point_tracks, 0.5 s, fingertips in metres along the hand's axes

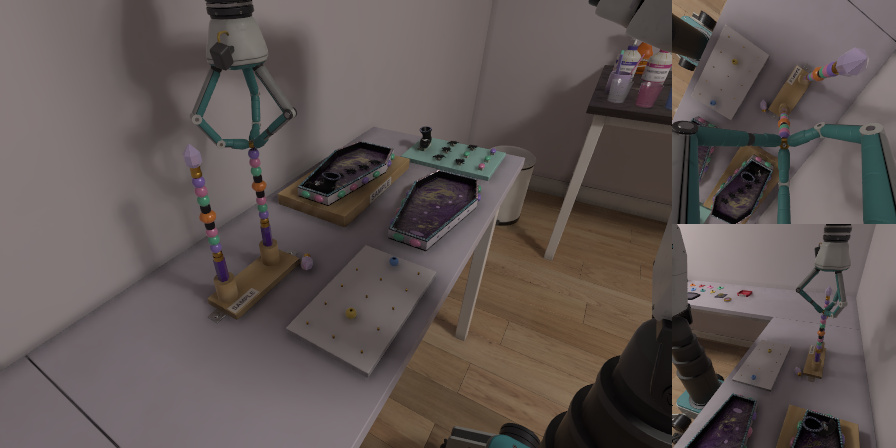R -130 -105 622, 3 82 57, -87 -26 42, 9, tips 0 -10 167, 9 6 167, -10 6 167. Camera 492, -3 -82 -57
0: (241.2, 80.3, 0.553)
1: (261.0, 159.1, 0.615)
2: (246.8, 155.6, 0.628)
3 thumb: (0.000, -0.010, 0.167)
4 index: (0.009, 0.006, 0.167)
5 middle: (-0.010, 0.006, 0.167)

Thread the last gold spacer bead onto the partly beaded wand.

0: (241.9, 84.6, 0.557)
1: (259.2, 162.0, 0.621)
2: (249.5, 159.6, 0.629)
3 thumb: (0.000, -0.007, 0.165)
4 index: (0.003, 0.003, 0.163)
5 middle: (-0.004, 0.004, 0.164)
